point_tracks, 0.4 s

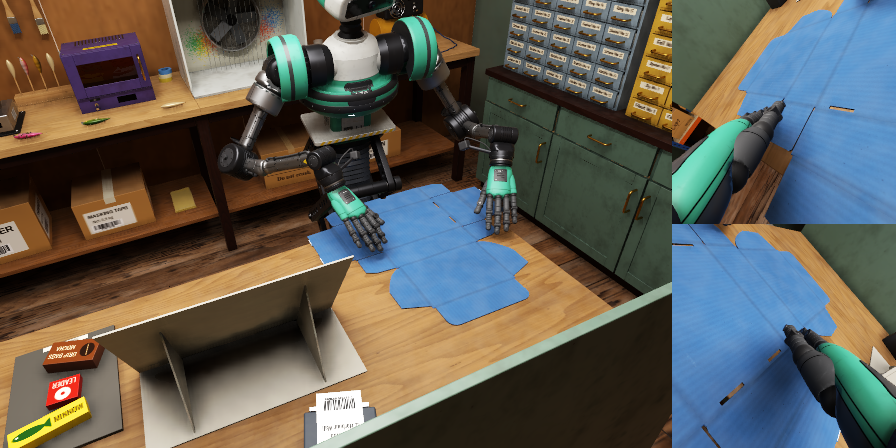R 52 25 1275, 5 80 60, 66 42 -62, 28, tips 55 104 74, 27 144 96, 5 150 105, -17 145 98, -40 122 87. L 431 -25 1331, 5 83 55, 21 -55 81, 28, tips 56 -104 74, 26 -141 100, 5 -151 104, -18 -145 97, -40 -121 88. Base. Camera 1584, -6 -81 -58
0: (353.4, 194.9, 1.203)
1: (348.3, 228.5, 1.290)
2: (360.7, 236.4, 1.260)
3: (0.055, 0.104, 0.074)
4: (0.027, 0.144, 0.096)
5: (0.005, 0.150, 0.105)
6: (-0.017, 0.145, 0.098)
7: (-0.040, 0.122, 0.087)
10: (494.9, 176.1, 1.265)
11: (488.6, 209.6, 1.351)
12: (489.5, 218.7, 1.312)
13: (0.056, -0.104, 0.074)
14: (0.026, -0.141, 0.100)
15: (0.005, -0.151, 0.104)
16: (-0.018, -0.145, 0.097)
17: (-0.040, -0.121, 0.088)
base: (0.000, 0.000, 0.000)

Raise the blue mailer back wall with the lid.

0: (349.9, 175.2, 1.252)
1: (343.5, 210.0, 1.335)
2: (359.3, 214.6, 1.313)
4: (0.026, 0.143, 0.097)
5: (0.005, 0.153, 0.102)
7: (-0.040, 0.123, 0.084)
10: (520.0, 178.5, 1.273)
11: (512.4, 216.6, 1.342)
12: (510.8, 222.7, 1.301)
13: (0.057, -0.104, 0.075)
14: (0.027, -0.144, 0.096)
15: (0.005, -0.153, 0.102)
16: (-0.018, -0.145, 0.098)
17: (-0.040, -0.123, 0.085)
